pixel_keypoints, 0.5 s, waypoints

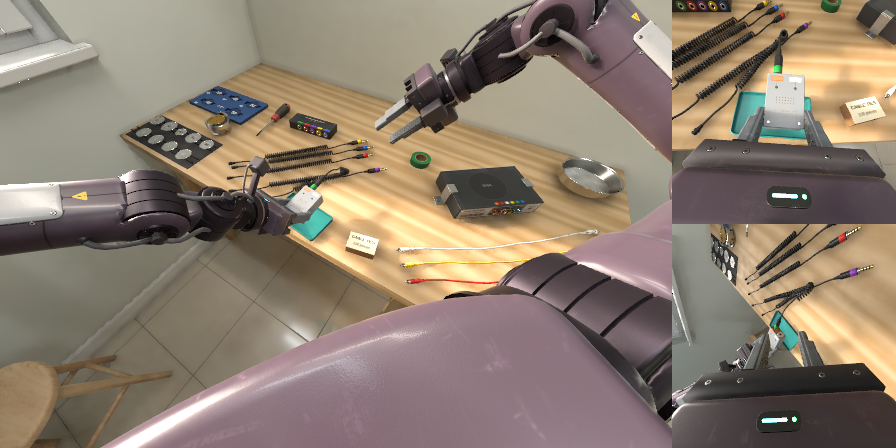R 111 -199 479, -69 31 65, 72 34 60, 41. L -95 -34 531, 46 -9 88, 79 50 -35, 54. Camera 491, 0 -57 -82

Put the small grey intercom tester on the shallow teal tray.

L422491549469495543450475534
